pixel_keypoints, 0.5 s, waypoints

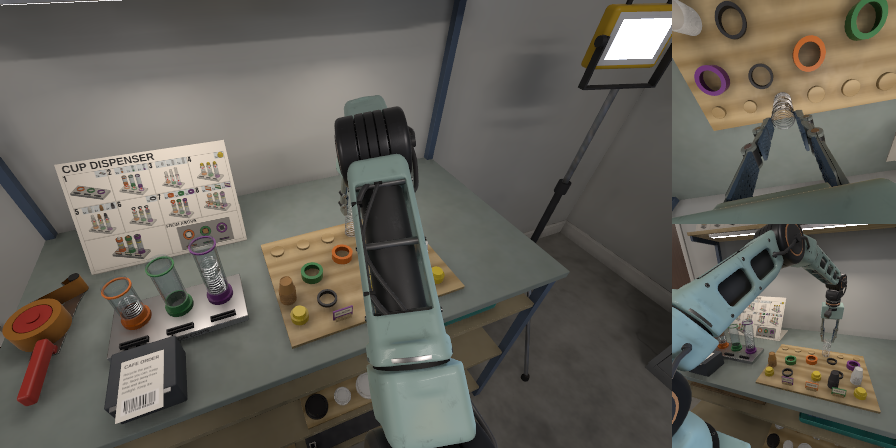R 47 -55 948, -5 67 74, -90 29 -33, 40. Base. Camera 691, 0 -76 -65

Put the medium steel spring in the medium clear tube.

R514403467518452468503458471 B500500500
